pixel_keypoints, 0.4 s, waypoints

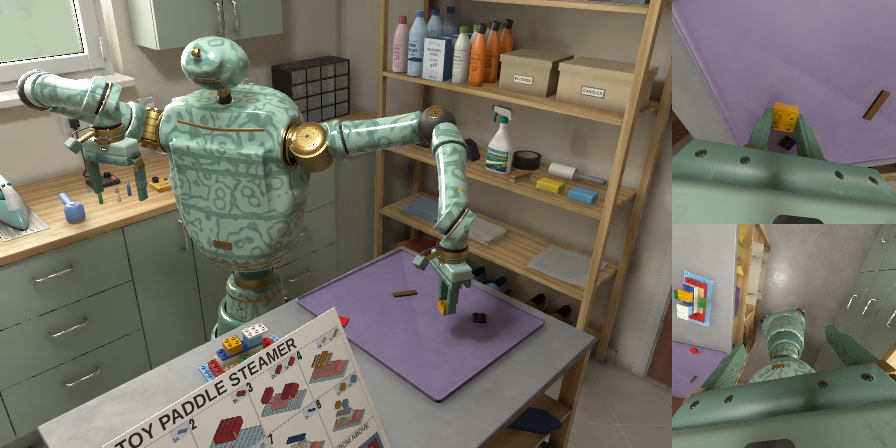R -482 -74 1254, 1 89 46, -94 -15 31, 110. L 254 181 1279, 1 89 45, -26 -43 87, 31. Base. Camera 838, -1 -89 -45

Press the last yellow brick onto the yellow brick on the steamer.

R275373500 L550554469544616468551631475 B500500500
